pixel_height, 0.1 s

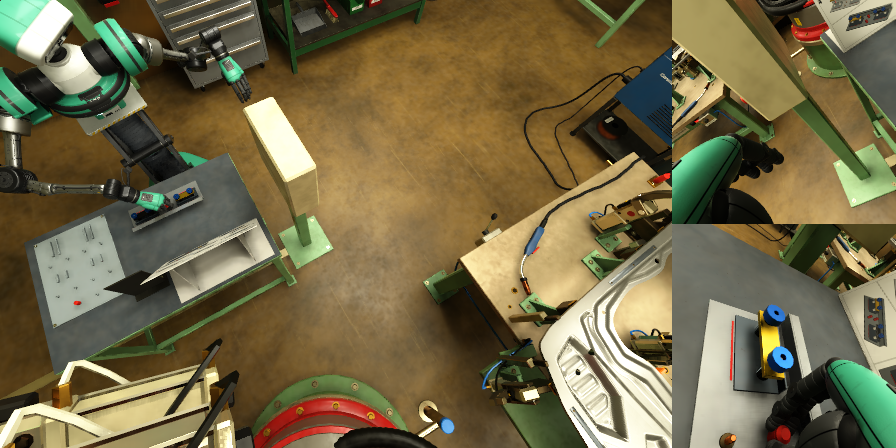R -744 1255 545, 0 100 0, 100 0 -1, 6, tips 14 34 124, 23 53 125, 6 57 124, -10 43 56, -22 41 51. L -419 1038 999, 0 100 0, -63 0 78, 96, tips 15 12 123, 21 -106 124, 4 -106 125, -13 -107 122, -28 -104 102. Base. Camera 1415, 2 94 35, 100 -2 0

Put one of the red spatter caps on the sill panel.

R165205161500500500494t502514496i499495498m500494498r500500500l500500500 L235091377 B500500500
